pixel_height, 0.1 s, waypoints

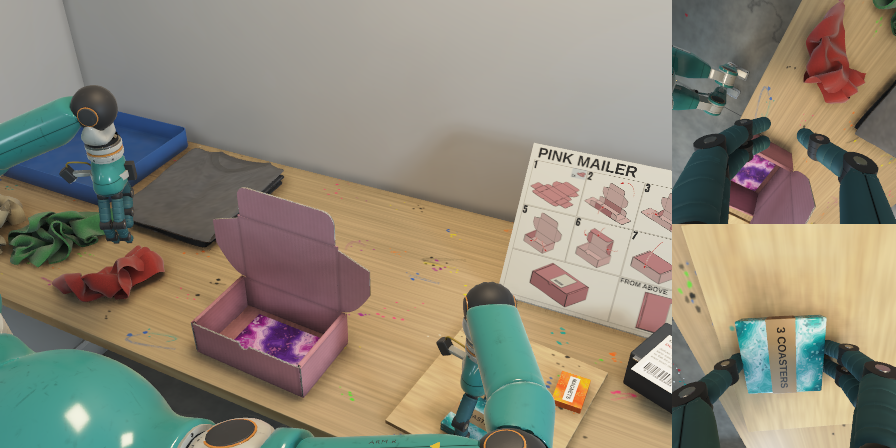R 189 929 779, 1 100 -1, 64 0 77, 81, tips 0 -50 146, 12 47 146, -12 47 147. L -407 737 1071, 0 100 0, 1 0 100, 29, tips 0 23 145, 12 -23 147, -12 -23 147. Base. Camera 954, -2 57 82, 100 4 0

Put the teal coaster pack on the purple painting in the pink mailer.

R480402064500500500484t500521498i500481499m500481499 L124227216500499500499t500501500i500500500m500500500 B499500500
